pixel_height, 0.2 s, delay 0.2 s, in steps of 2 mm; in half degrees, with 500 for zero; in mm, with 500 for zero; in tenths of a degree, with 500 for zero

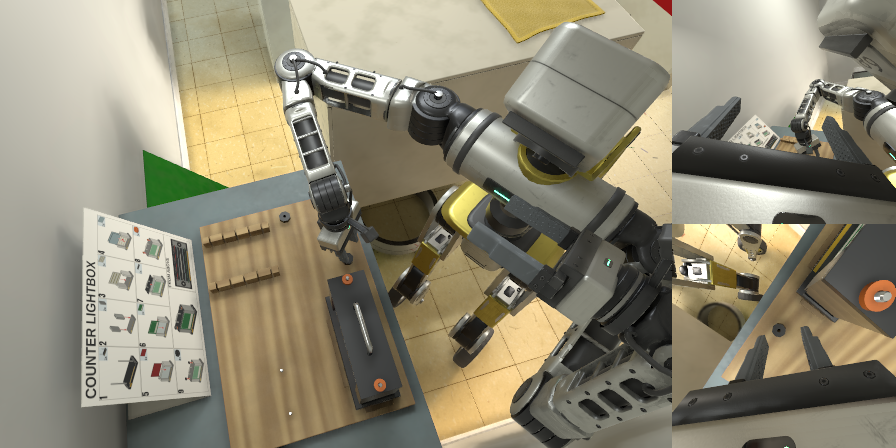R 5 861 385, 18 98 -9, -41 0 -91, 45. L 175 414 217, -72 6 69, 61 53 59, 110. Base. Camera 1845, -2 89 46, 100 3 0

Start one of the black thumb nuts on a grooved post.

R346249463505469515500 L500219715 B500500500
